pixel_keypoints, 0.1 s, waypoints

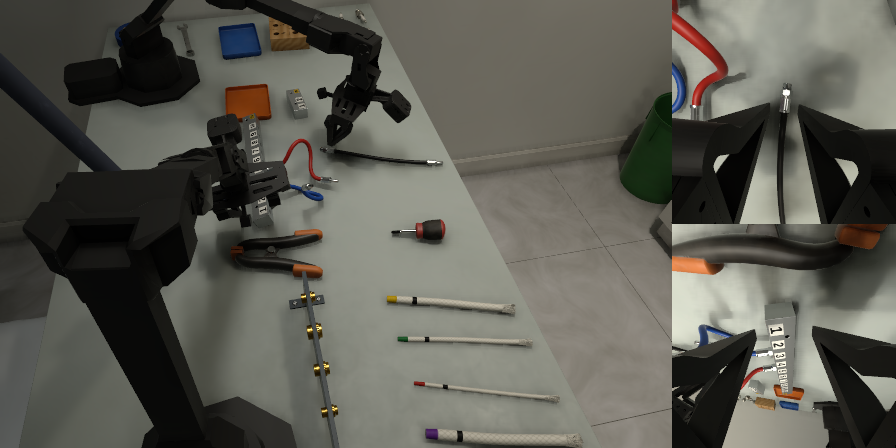R -140 -29 837, 8 27 96, -97 26 1, 51. L -3 -174 978, -29 64 71, 24 -67 70, 26. Camera 672, 0 -65 -76

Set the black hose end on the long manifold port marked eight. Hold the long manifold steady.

R407434544443462538406477538 L512311516498371518492393515
